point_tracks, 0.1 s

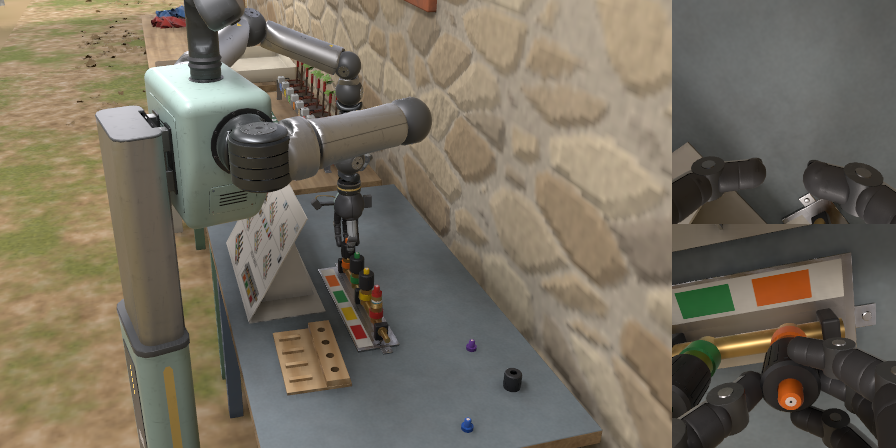R 33 50 1874, 0 90 44, -16 -43 89, 29, tips 0 -20 144, 23 11 143, 0 27 147, -23 10 143. L 39 -157 2099, 1 89 45, 91 17 -37, 20, tips 0 20 129, 23 -102 129, 0 -18 130, -23 -102 129. Base. Camera 1006, 0 -89 -45
0: (348.0, 200.0, 1.822)
1: (349.6, 246.7, 1.852)
2: (346.2, 238.1, 1.896)
3: (0.000, -0.020, 0.144)
4: (0.023, 0.011, 0.143)
5: (0.000, 0.027, 0.147)
6: (-0.023, 0.010, 0.143)
10: (348.4, 129.4, 2.045)
11: (354.9, 169.7, 2.092)
12: (342.3, 167.7, 2.106)
13: (0.000, 0.020, 0.129)
14: (0.023, -0.102, 0.129)
15: (0.000, -0.018, 0.130)
16: (-0.023, -0.102, 0.129)
base: (0.000, 0.000, 0.000)

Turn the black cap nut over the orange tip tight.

0: (347.7, 199.8, 1.822)
1: (348.7, 245.2, 1.859)
2: (346.3, 239.1, 1.890)
3: (0.000, -0.016, 0.143)
5: (0.000, 0.020, 0.146)
6: (-0.023, 0.009, 0.143)
10: (348.6, 129.5, 2.044)
11: (355.0, 169.8, 2.091)
12: (342.3, 167.8, 2.106)
14: (0.023, -0.103, 0.129)
